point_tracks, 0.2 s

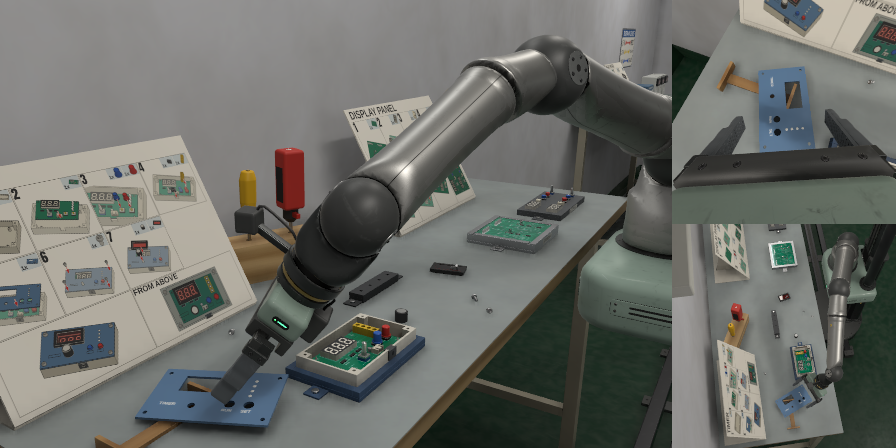R -105 150 725, -57 70 42, 18 -39 90, 109. Base. Camera 422, 0 -96 -28
0: (300.6, 285.7, 0.675)
1: (222.2, 392.3, 0.667)
2: (258.4, 325.5, 0.783)
base: (0.000, 0.000, 0.000)

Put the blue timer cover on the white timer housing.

0: (300.7, 287.4, 0.676)
1: (222.4, 394.0, 0.668)
2: (258.6, 327.0, 0.784)
